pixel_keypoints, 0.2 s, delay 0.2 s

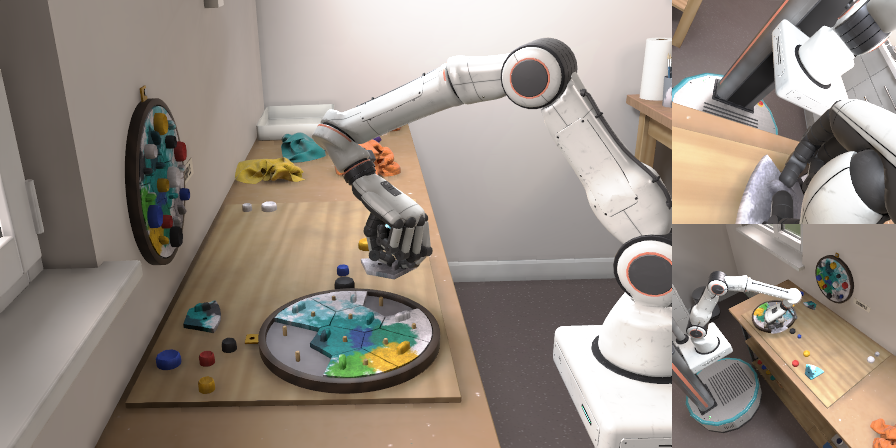R 120 90 1375, -4 97 25, 87 16 -47, 0, tips 25 51 154, 26 79 156, 9 62 99, -14 57 87, -29 54 78. Base. Camera 679, -4 -93 -37

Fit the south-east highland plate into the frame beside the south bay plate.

R563514445552601450559606446t502511494i502490495m500500500r500500501l501500500 B500500500
